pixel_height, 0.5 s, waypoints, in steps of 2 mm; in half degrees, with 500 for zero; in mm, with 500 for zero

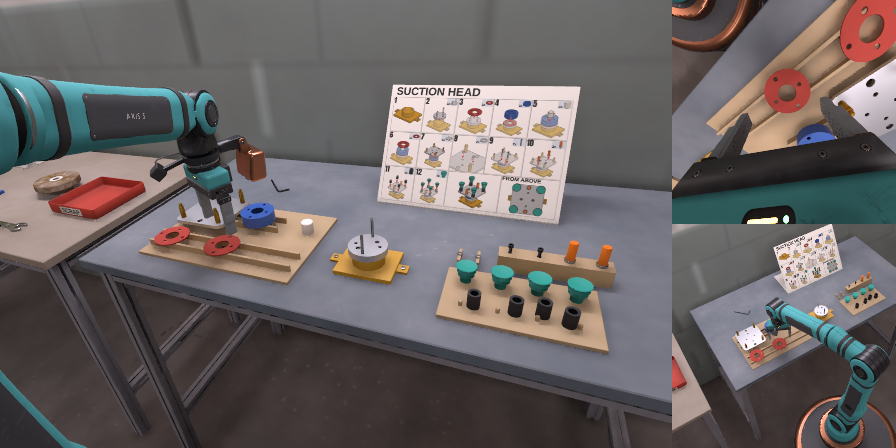R -280 405 738, 1 100 0, -66 1 75, 96. Camera 1315, -4 51 86, 100 8 0

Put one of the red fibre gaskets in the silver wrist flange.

R220241428500500501500
